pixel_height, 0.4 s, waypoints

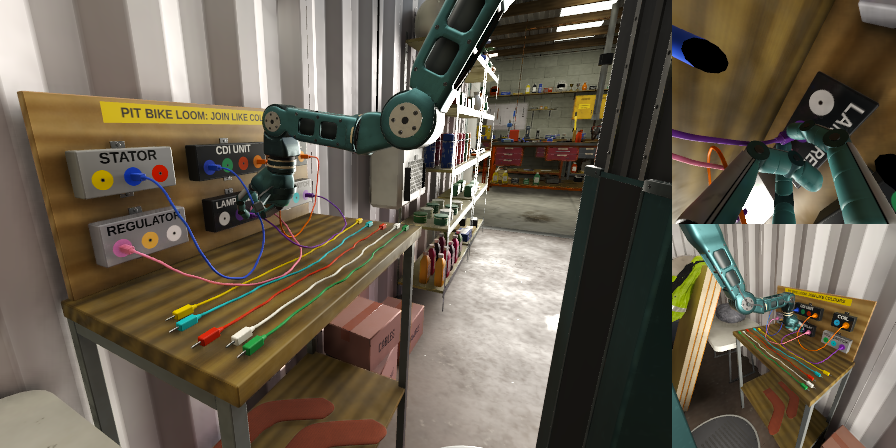R -202 189 774, -59 69 43, -55 -73 41, 21, tips 0 29 106, 11 6 151, -12 7 151. Base. Camera 267, 0 27 96, 100 2 0

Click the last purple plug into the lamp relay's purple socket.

R246213079500500500485t500500500i483489488m515491491 B500500500
